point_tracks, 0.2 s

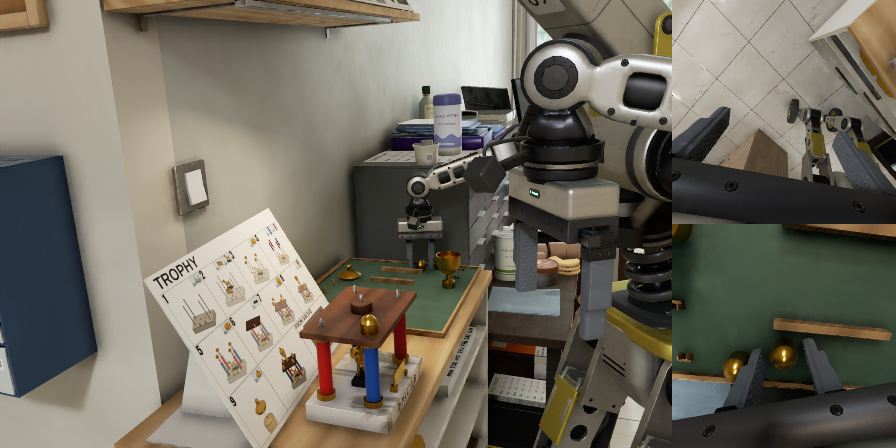R 219 104 1571, 6 97 25, -100 4 8, 41. L 210 72 579, 6 97 25, -18 -24 96, 110. Base. Camera 535, -6 -97 -25
0: (418.4, 218.5, 1.541)
1: (431.5, 262.9, 1.569)
2: (407.9, 263.7, 1.574)
10: (558.8, 174.9, 0.549)
11: (523.0, 276.9, 0.641)
12: (595.0, 326.2, 0.517)
base: (0.000, 0.000, 0.000)

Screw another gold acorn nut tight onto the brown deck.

0: (418.0, 218.5, 1.541)
1: (431.5, 262.8, 1.569)
2: (407.9, 263.8, 1.574)
10: (559.1, 175.2, 0.549)
11: (523.3, 277.1, 0.641)
12: (595.4, 326.4, 0.517)
